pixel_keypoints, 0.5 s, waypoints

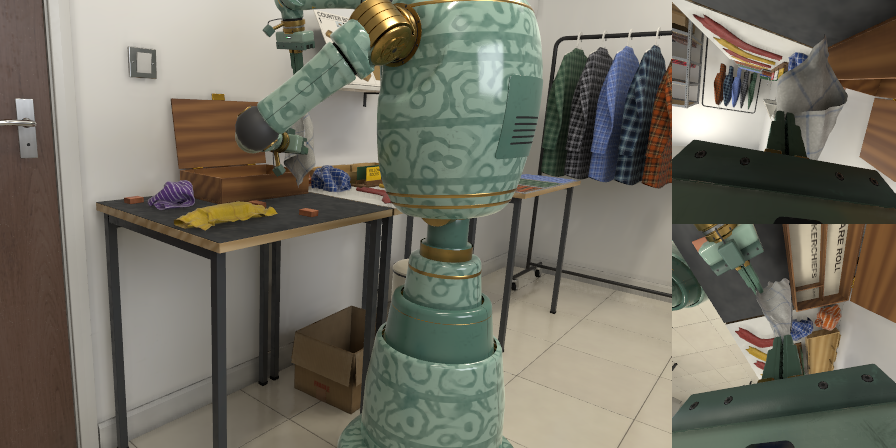R -112 -445 1554, 7 89 45, -78 -24 58, 2. L -99 -220 1565, 47 7 88, -87 -14 47, 2. Base. Camera 1094, 4 -97 -22

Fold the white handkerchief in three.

R468222520473286514464285515 L441348497459377496467377492 B500500500
